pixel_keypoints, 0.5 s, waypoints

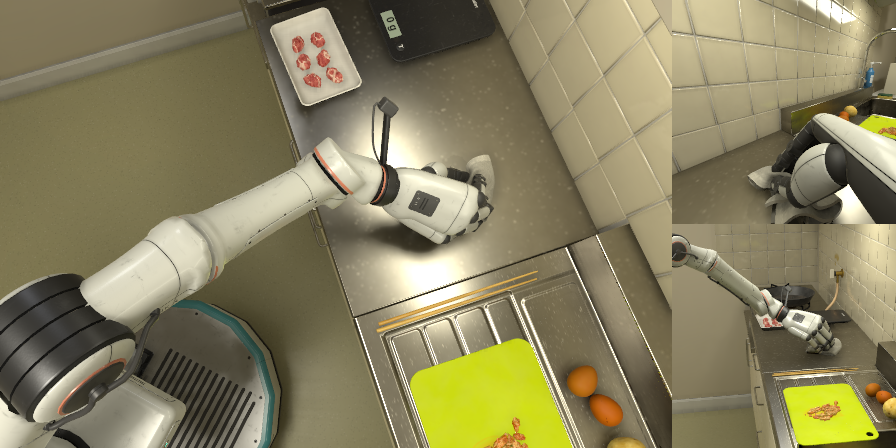R 240 -72 864, 54 -21 82, 76 54 -36, 4, tips 21 48 177, 31 71 178, 5 75 180, -18 75 171, -39 73 155. Camera 873, -1 -23 -97

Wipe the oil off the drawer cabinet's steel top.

R583385530604373526613382528t504536486i497481492m501487493r500498500l500500499
